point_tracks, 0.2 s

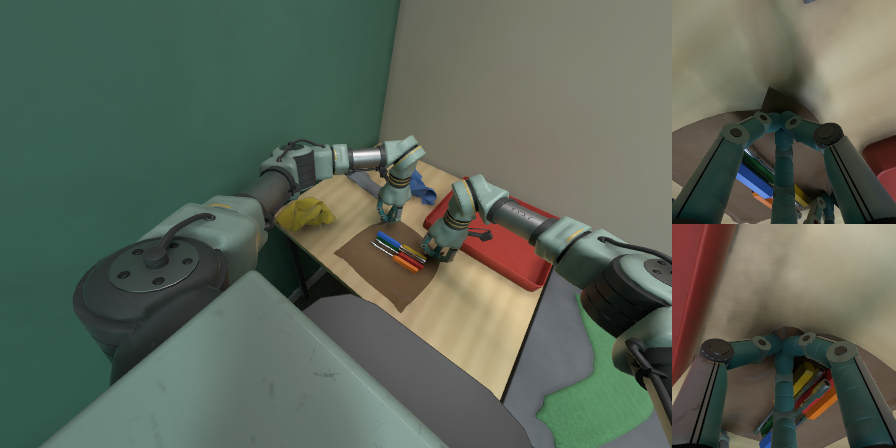R 296 89 671, 0 64 77, -68 57 -46, 0, tips 0 -11 143, 5 3 141, -5 3 141. L 177 -24 748, 1 63 77, 69 -57 46, 0, tips 0 2 147, 3 -7 147, -7 -4 144. Base. Camera 589, 0 -64 -77
0: (449.4, 228.0, 0.578)
1: (435.3, 250.7, 0.675)
2: (432.1, 254.9, 0.666)
3: (0.000, -0.011, 0.143)
4: (0.005, 0.003, 0.141)
5: (-0.005, 0.003, 0.141)
10: (395.1, 188.8, 0.656)
11: (389.6, 214.2, 0.753)
12: (386.1, 217.5, 0.744)
13: (0.000, 0.002, 0.147)
14: (0.003, -0.007, 0.147)
15: (-0.007, -0.004, 0.144)
base: (0.000, 0.000, 0.000)

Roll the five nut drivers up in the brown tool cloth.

0: (450.4, 225.8, 0.569)
1: (436.0, 249.0, 0.667)
2: (432.7, 253.4, 0.657)
3: (0.000, 0.002, 0.135)
4: (-0.011, -0.006, 0.130)
5: (0.010, -0.006, 0.131)
10: (395.0, 187.2, 0.646)
11: (391.7, 210.9, 0.750)
12: (383.5, 218.7, 0.728)
13: (0.000, -0.022, 0.131)
14: (-0.023, 0.013, 0.123)
15: (0.014, 0.008, 0.128)
